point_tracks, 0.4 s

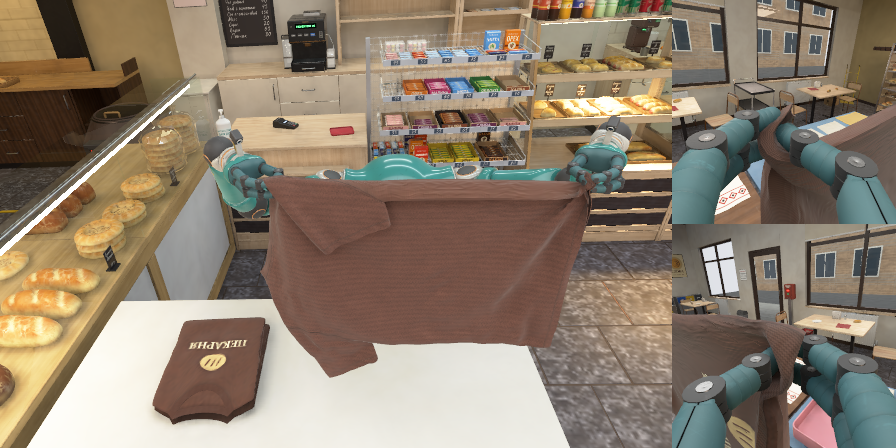R -122 -69 847, 60 40 -69, -80 36 -48, 0, tips 0 -7 146, 12 5 147, -12 2 146. L 459 -79 810, -59 46 -66, -80 -28 52, 0, tips 0 2 145, 12 -10 150, -12 -13 143. Base. Camera 1910, -5 -84 -54
0: (241.9, 166.8, 0.930)
1: (275.2, 184.8, 0.852)
2: (266.1, 188.1, 0.842)
3: (0.000, -0.007, 0.146)
4: (0.012, 0.005, 0.147)
5: (-0.012, 0.002, 0.146)
10: (600.5, 155.6, 0.890)
11: (581.4, 178.2, 0.816)
12: (593.5, 180.8, 0.805)
13: (0.000, 0.002, 0.145)
14: (0.012, -0.010, 0.150)
15: (-0.012, -0.013, 0.143)
base: (0.000, 0.000, 0.000)

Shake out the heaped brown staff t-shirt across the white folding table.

0: (245.2, 191.7, 0.906)
1: (273.4, 216.1, 0.822)
2: (263.3, 219.5, 0.814)
3: (0.000, 0.022, 0.128)
4: (0.012, -0.019, 0.134)
5: (-0.012, -0.019, 0.134)
10: (603.4, 182.3, 0.865)
11: (590.2, 210.7, 0.786)
12: (603.0, 213.3, 0.776)
13: (0.000, -0.024, 0.128)
14: (0.012, 0.021, 0.133)
15: (-0.012, -0.005, 0.140)
